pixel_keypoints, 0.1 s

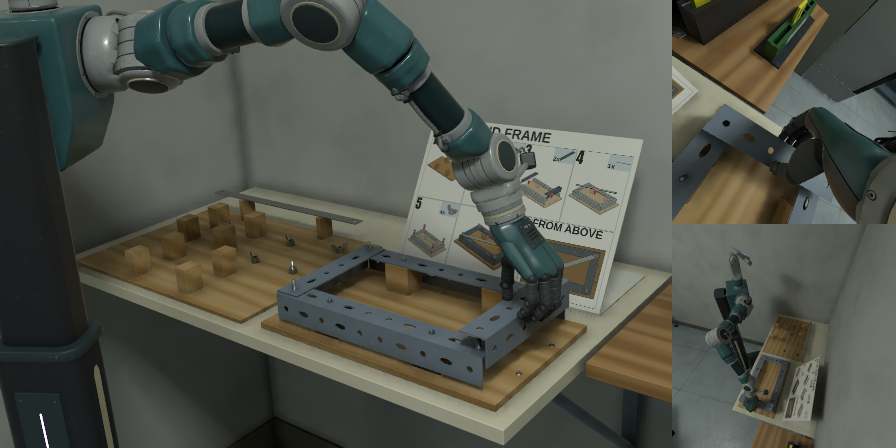R 276 114 1224, -10 83 56, 76 42 -50, 33, tips 15 21 125, 20 68 126, 3 69 126, -11 68 122, -27 63 109. Base. Camera 633, -7 -94 -34

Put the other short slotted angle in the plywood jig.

R703515505674605502696623508t503535488i500480494m501489496r500496499l500501500 B500500500
